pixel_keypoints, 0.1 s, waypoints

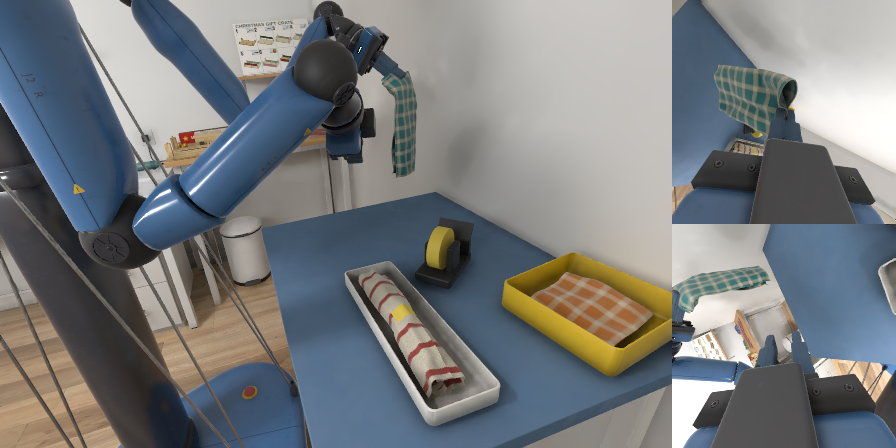R 34 -134 614, 21 18 96, -2 98 -18, 23. L 149 -354 814, 75 66 -7, 43 -56 -71, 3. Base. Camera 397, -10 -90 -42

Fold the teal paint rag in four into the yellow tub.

R505340497518371498517405498 L523233500562275503559284497 B503496485
